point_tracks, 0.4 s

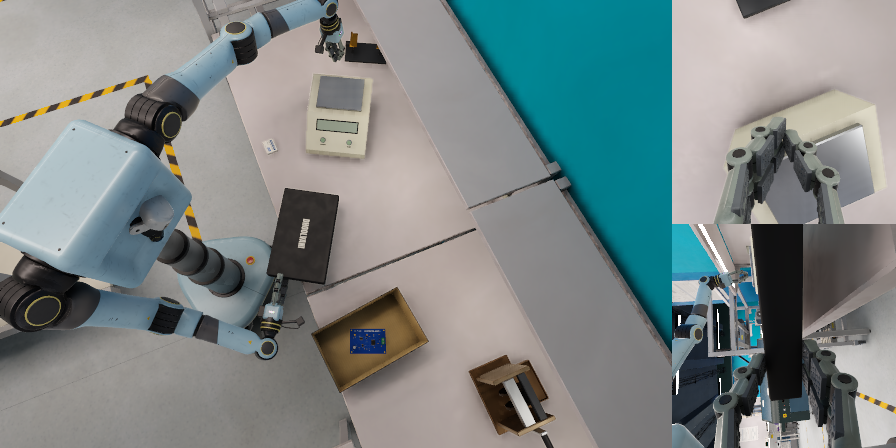R -186 183 1243, 15 -90 40, 0 41 91, 35. L 9 -624 1374, 19 31 93, 86 40 -31, 0. Camera 2103, -1 -31 -95
0: (272.4, 312.7, 1.195)
1: (279.0, 274.9, 1.218)
2: (281.2, 279.3, 1.268)
10: (330.9, 30.3, 1.262)
11: (339.6, 56.6, 1.371)
12: (335.0, 55.2, 1.377)

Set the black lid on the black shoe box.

0: (264.9, 327.5, 1.116)
1: (276.7, 288.1, 1.141)
2: (278.6, 291.3, 1.183)
10: (330.8, 30.3, 1.262)
11: (339.6, 56.6, 1.370)
12: (335.0, 55.2, 1.377)
